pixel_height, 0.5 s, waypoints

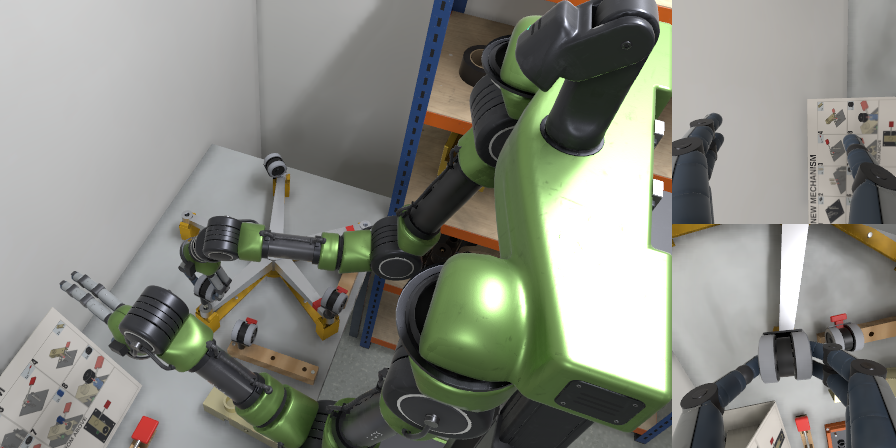R -214 1213 764, 2 100 -2, 89 -2 -45, 40, tips 0 -27 144, 12 30 146, -12 30 146. L -343 941 531, -74 43 51, 35 90 -25, 126, tips 0 75 145, 12 -74 147, -12 -74 147. Base. Camera 1371, 6 78 62, 100 -7 0

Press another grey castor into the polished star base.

R206289144500500500485t500531487i500470490m500470490 L096312430500500500500 B500500500
